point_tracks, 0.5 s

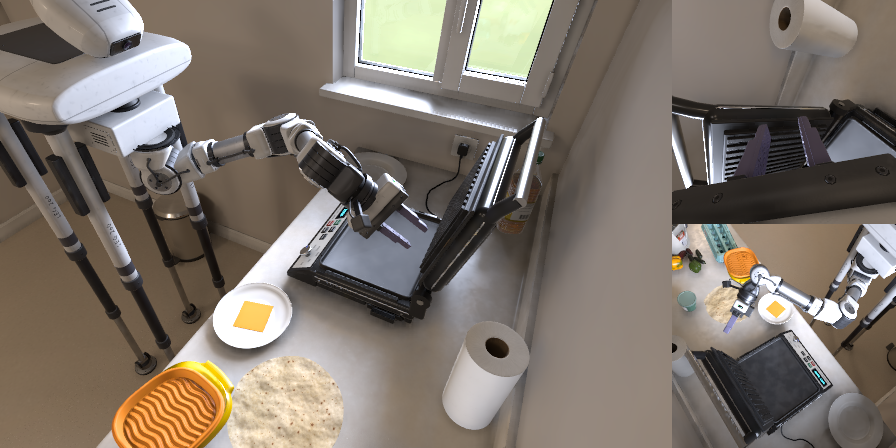R 147 19 769, 76 54 36, -64 70 31, 35. Camera 880, 1 -74 -68
0: (365.6, 197.8, 0.726)
1: (421.7, 222.9, 0.761)
2: (401.5, 242.8, 0.778)

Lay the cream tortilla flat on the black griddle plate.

0: (343.0, 250.1, 0.725)
1: (382.8, 274.3, 0.801)
2: (362.2, 295.0, 0.795)
